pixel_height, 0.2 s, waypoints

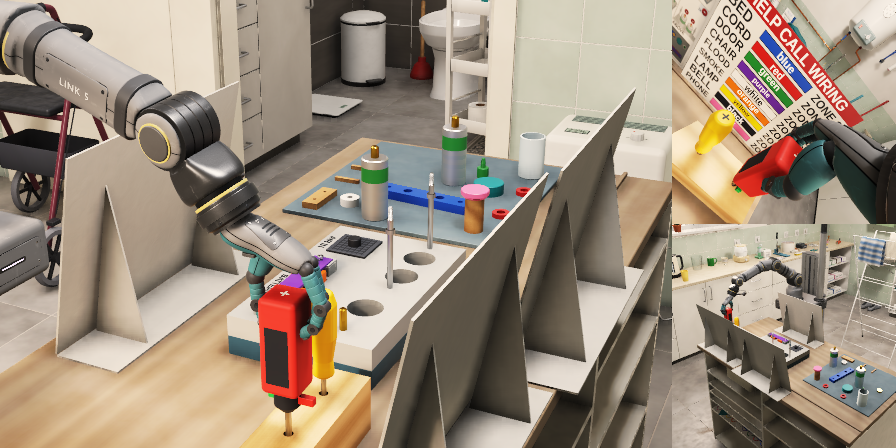R -56 485 898, -1 100 -1, 91 1 -42, 36, tips 13 14 105, 19 63 105, 6 63 105. Base. Camera 689, -1 39 92, 100 1 0

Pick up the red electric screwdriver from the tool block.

R282245282502500499485t503534489i498483496m499483494 B500499500
